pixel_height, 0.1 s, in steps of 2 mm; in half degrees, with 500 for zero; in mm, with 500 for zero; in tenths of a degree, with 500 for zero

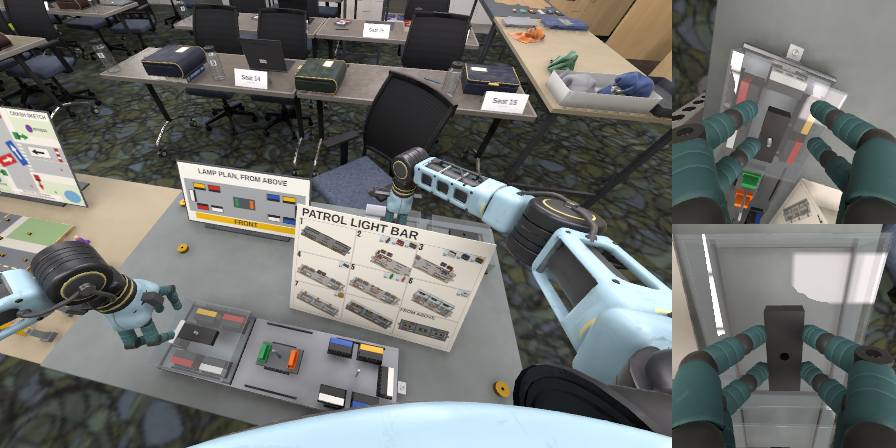R 177 604 472, 0 100 0, 19 0 98, 24, tips 19 -20 130, 19 21 130, -19 21 130, -19 -20 130. L -357 530 153, 0 100 0, -14 0 99, 42, tips 19 29 131, 19 -29 131, -19 -30 131, -19 30 131. Base. Camera 1531, 0 79 61, 100 0 0

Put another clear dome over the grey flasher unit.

R393218470500500500485t500514495i500479492m500479492r500520492 L162320500500500500501t500500500i500500500m500501500r500500500 B500500500
